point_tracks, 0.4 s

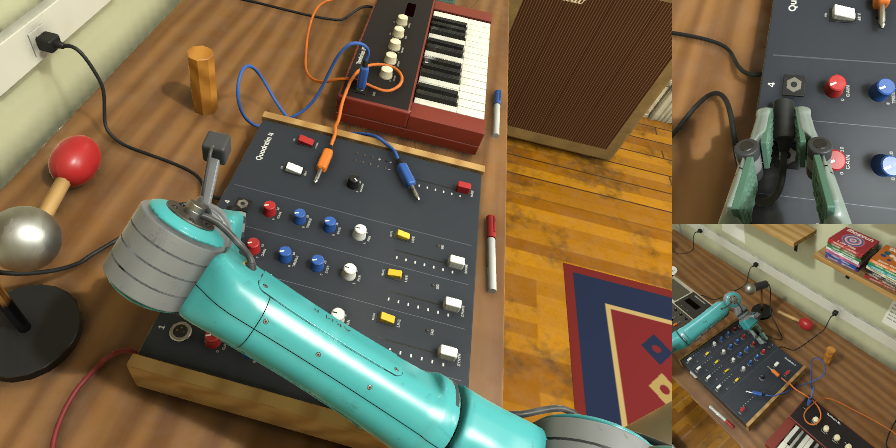R -140 -4 633, -1 -13 99, 99 16 3, 17. Camera 576, 12 -63 -77
0: (200.9, 233.5, 0.514)
1: (210.9, 217.3, 0.633)
2: (239.9, 221.9, 0.634)

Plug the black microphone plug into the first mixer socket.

0: (201.7, 232.8, 0.517)
1: (218.3, 217.9, 0.635)
2: (233.8, 220.3, 0.636)
